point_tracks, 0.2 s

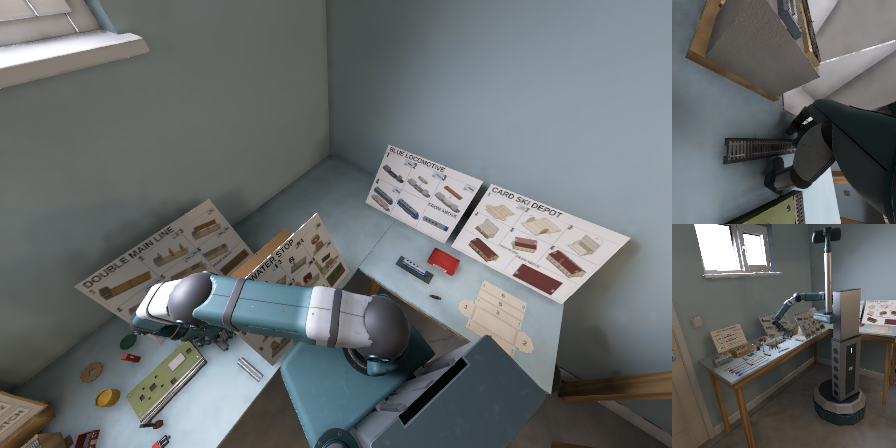R -399 403 779, 8 82 57, 97 -20 15, 26, tips 16 19 106, 16 76 107, 6 44 74. Base. Camera 858, 0 -62 -78
0: (204.1, 320.7, 0.711)
1: (211.2, 342.8, 0.776)
2: (225.3, 339.1, 0.783)
3: (0.016, 0.019, 0.106)
4: (0.016, 0.076, 0.107)
5: (0.006, 0.044, 0.074)
base: (0.000, 0.000, 0.000)

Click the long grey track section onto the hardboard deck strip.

0: (204.1, 320.4, 0.711)
1: (212.1, 342.3, 0.777)
2: (224.3, 339.0, 0.783)
3: (0.017, 0.023, 0.106)
4: (0.016, 0.071, 0.108)
